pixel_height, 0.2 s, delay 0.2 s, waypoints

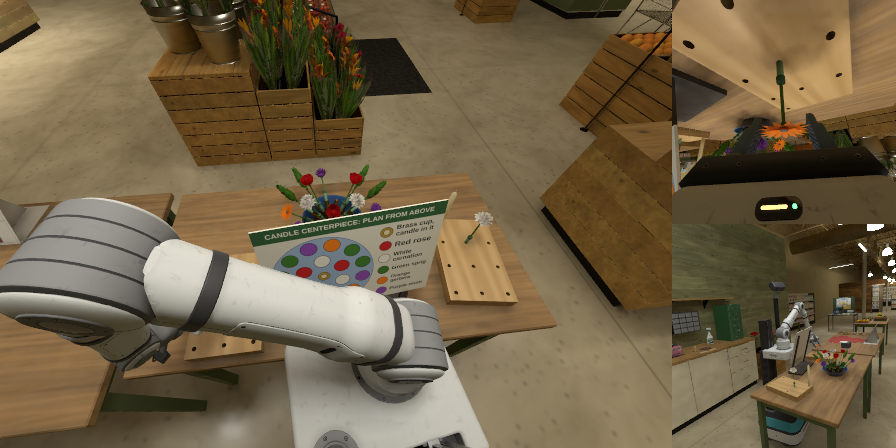R -327 681 249, 25 71 66, -94 0 35, 62. Base. Head -14 54. Camera 830, 0 81 59, 100 0 0

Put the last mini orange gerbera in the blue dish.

R215297149500500500497 B500500500
